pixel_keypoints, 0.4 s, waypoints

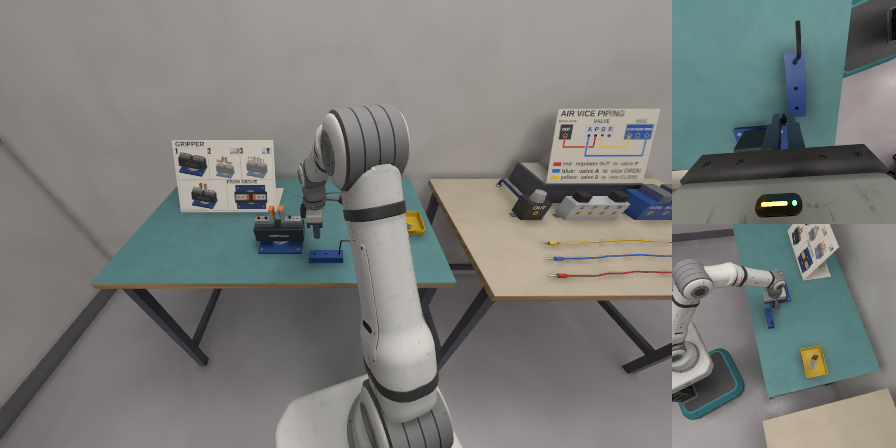R -64 31 817, 0 75 66, 0 66 -75, 8. Base. Head -17 41. Camera 669, 0 -75 -66

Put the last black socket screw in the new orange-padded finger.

R459434502462477497462482506 B499500500 E500500
